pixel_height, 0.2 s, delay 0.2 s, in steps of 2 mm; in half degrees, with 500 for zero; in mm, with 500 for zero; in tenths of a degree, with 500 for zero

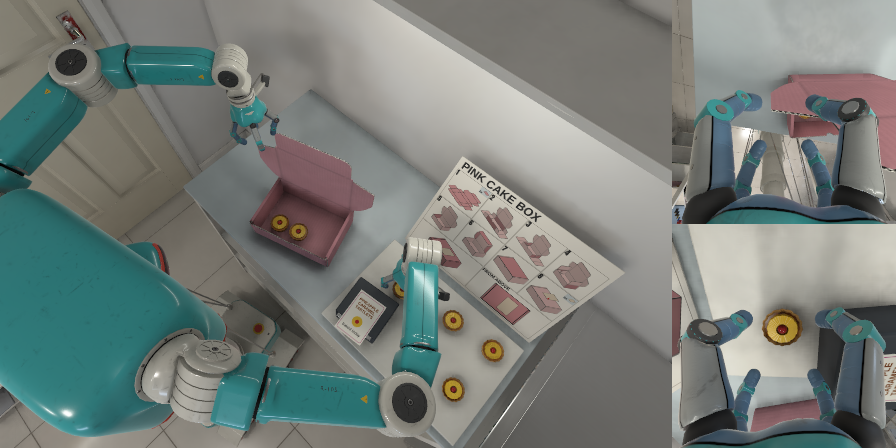R 180 954 267, 0 100 -1, -100 0 -5, 83, tips 0 -48 123, 48 0 123, 0 48 123, -48 0 123. L -196 796 611, 9 99 -5, 94 -7 32, 61, tips 0 37 123, 37 0 123, 0 -37 123, -37 0 123. Base. Camera 1886, 0 91 42, 100 0 0

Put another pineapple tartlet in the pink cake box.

R402288442500500500472t500516500i485500500m500485500r515500500 L257135545500500500501t500500500i500500500m500501500r500500500 B500500500
